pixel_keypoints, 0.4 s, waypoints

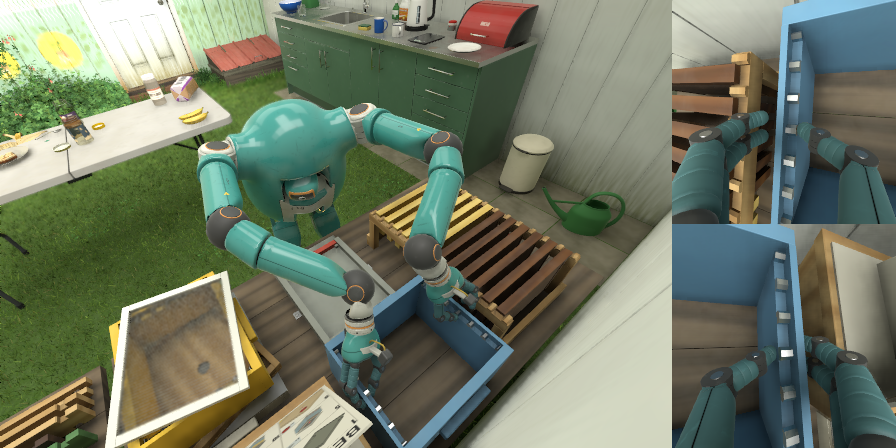R 62 358 631, 9 99 14, -79 15 -60, 15, tips 0 -16 145, 12 18 147, -12 15 146. L 301 207 725, 55 64 53, -72 69 -9, 31, tips 0 23 144, 12 -25 145, -12 -25 145. Base. Camera 1528, -8 -71 -70

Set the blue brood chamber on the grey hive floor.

R525671501532746493525753507t500532481i500472487m500477488 L603594525612645522628619523t500506502i500498501m500498501 B500500500
